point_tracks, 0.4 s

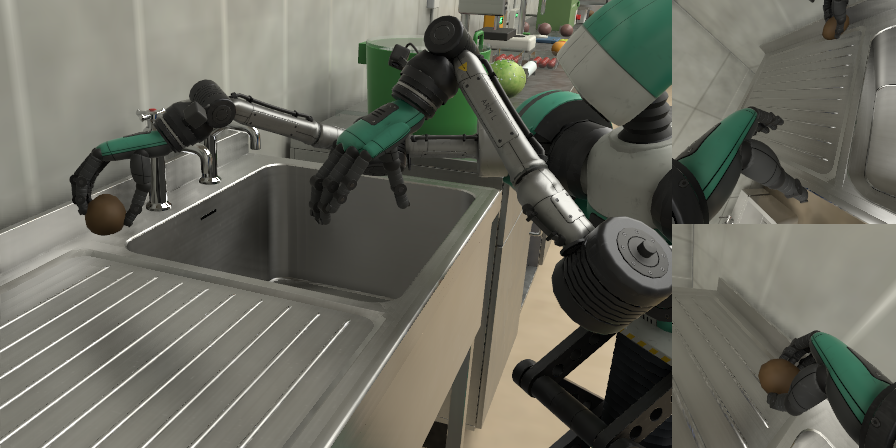R -335 -19 1053, -29 96 6, -94 -27 -22, 47, tips 15 13 124, 21 75 125, 4 75 126, -13 70 121, -28 82 109. L 32 -25 918, -3 93 36, 92 -11 36, 96, tips 15 12 123, 21 -106 124, 4 -106 125, -13 -107 122, -28 -104 102. Camera 1373, 3 -93 -36
0: (126.6, 130.0, 1.047)
1: (127.1, 215.9, 1.061)
2: (80.5, 203.2, 1.046)
3: (0.015, 0.013, 0.124)
4: (0.021, 0.075, 0.125)
5: (0.004, 0.075, 0.126)
6: (-0.013, 0.070, 0.121)
7: (-0.028, 0.082, 0.109)
10: (364.3, 109.8, 0.875)
11: (401.3, 198.9, 0.939)
12: (317.5, 208.5, 0.897)
13: (0.015, 0.012, 0.123)
14: (0.021, -0.106, 0.124)
15: (0.004, -0.106, 0.125)
16: (-0.013, -0.107, 0.122)
17: (-0.028, -0.104, 0.102)

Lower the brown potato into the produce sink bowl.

0: (172.3, 126.6, 1.065)
1: (167.1, 209.7, 1.079)
2: (132.2, 199.7, 1.070)
3: (0.016, 0.034, 0.121)
4: (0.021, 0.063, 0.123)
5: (0.004, 0.068, 0.124)
6: (-0.013, 0.068, 0.121)
7: (-0.028, 0.081, 0.109)
10: (364.6, 109.7, 0.875)
11: (401.5, 198.8, 0.939)
12: (317.7, 208.4, 0.897)
